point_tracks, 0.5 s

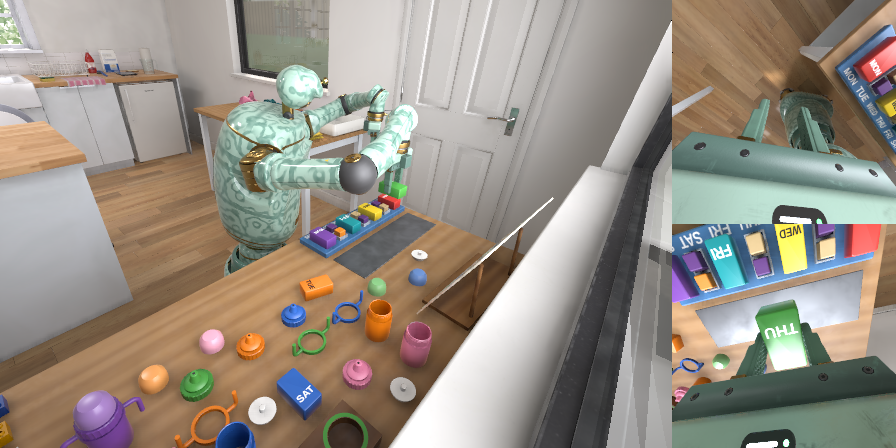R 181 -119 1044, -4 86 51, 67 -36 65, 44. L 155 -317 1375, -3 86 52, -16 50 -85, 39. Base. Camera 1411, 4 -86 -51
0: (396.2, 149.5, 0.982)
1: (385.6, 188.7, 1.023)
2: (396.7, 183.0, 1.065)
10: (374.3, 119.0, 1.313)
11: (371.2, 150.2, 1.350)
12: (372.1, 145.9, 1.400)
base: (0.000, 0.000, 0.000)

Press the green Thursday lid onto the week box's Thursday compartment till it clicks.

0: (396.0, 149.4, 0.982)
1: (386.3, 188.2, 1.026)
2: (395.7, 183.4, 1.061)
10: (374.2, 119.0, 1.312)
11: (371.1, 150.1, 1.349)
12: (372.0, 145.8, 1.399)
base: (-0.075, -0.065, -0.004)
